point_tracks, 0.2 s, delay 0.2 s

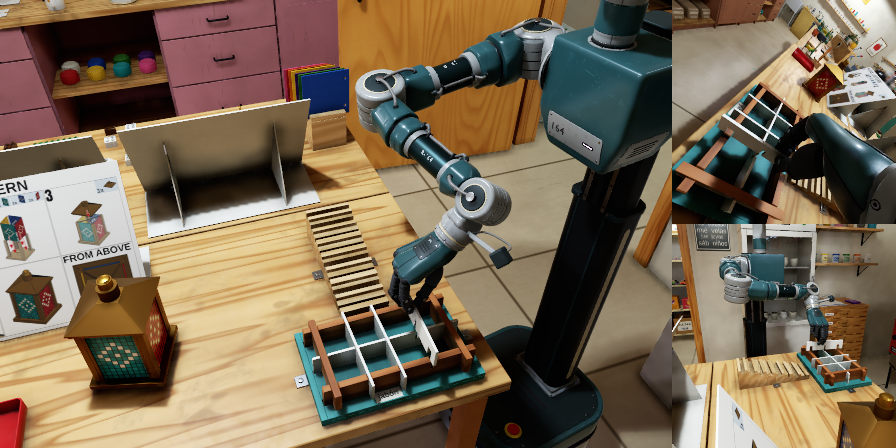R 137 141 983, -3 76 65, -95 17 -24, 0, tips 15 41 124, 23 56 125, 6 55 126, -10 42 56, -22 42 51. Base. Camera 849, -3 -76 -64
0: (421.0, 253.1, 0.905)
1: (417.4, 300.8, 0.986)
2: (407.0, 303.2, 0.981)
3: (0.015, 0.041, 0.124)
4: (0.023, 0.056, 0.125)
5: (0.006, 0.055, 0.126)
6: (-0.010, 0.042, 0.056)
7: (-0.022, 0.042, 0.051)
base: (0.000, 0.000, 0.000)

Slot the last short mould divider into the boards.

0: (420.5, 254.7, 0.907)
1: (417.7, 302.2, 0.987)
2: (407.4, 304.7, 0.982)
3: (0.017, 0.057, 0.118)
4: (0.022, 0.048, 0.123)
5: (0.006, 0.047, 0.122)
6: (-0.011, 0.043, 0.056)
